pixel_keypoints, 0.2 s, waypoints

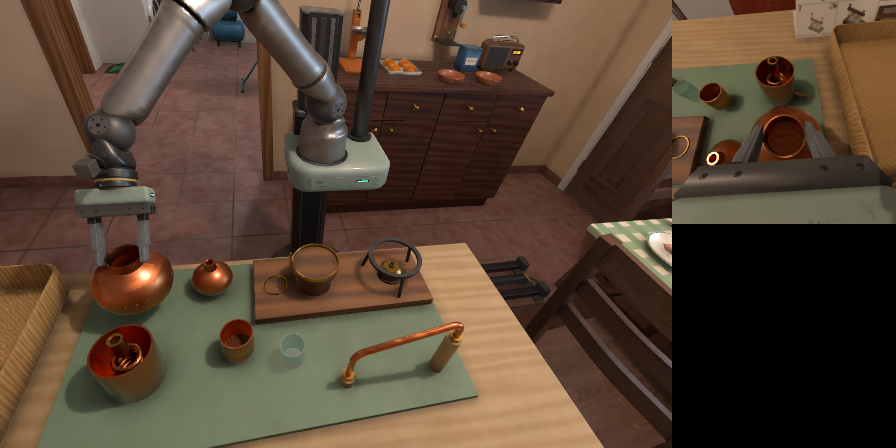R -378 58 589, 8 100 2, -97 8 -24, 58. Camera 1429, 11 -74 -66

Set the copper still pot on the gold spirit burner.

R294422473325521475283529473
